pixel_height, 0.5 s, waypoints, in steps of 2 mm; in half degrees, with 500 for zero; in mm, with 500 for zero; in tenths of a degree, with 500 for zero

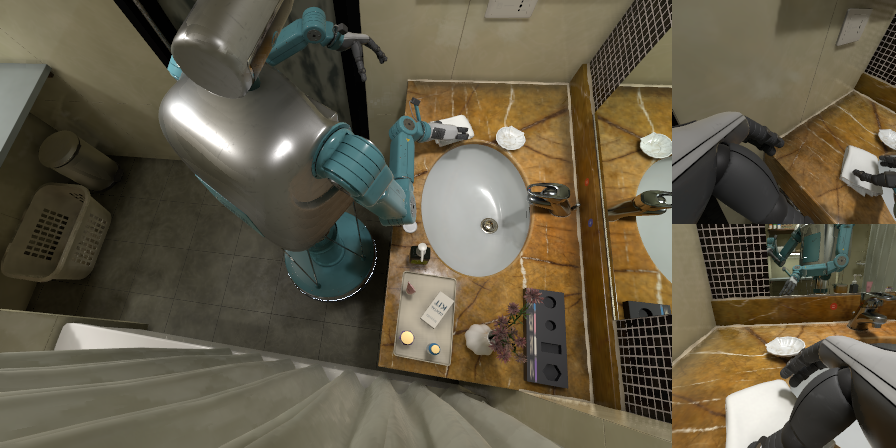R 256 1030 701, 40 71 59, 88 -10 -47, 77, tips 15 1 124, 21 93 126, 4 92 125. L 3 849 820, 48 70 -53, -54 -25 -81, 96, tips 15 12 123, 21 -106 124, 4 -106 125. Base. Camera 1880, -13 93 34, 99 13 0

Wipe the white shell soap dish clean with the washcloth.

R452128412500497501484t499509500i500492500m500491500 L372067516t500500500 B500500500
